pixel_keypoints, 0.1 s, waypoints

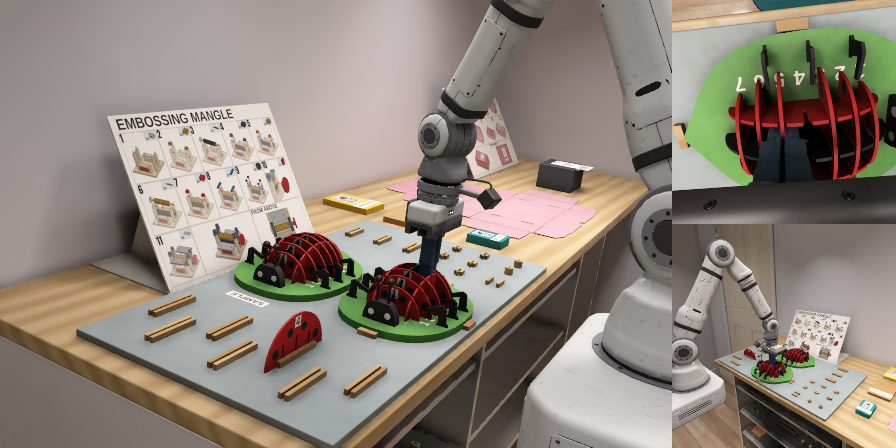R 147 79 1150, -10 96 28, -55 18 -82, 2. Base. Camera 459, 10 -95 -28

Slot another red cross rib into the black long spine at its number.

R600465500593569504585576496 B499500501
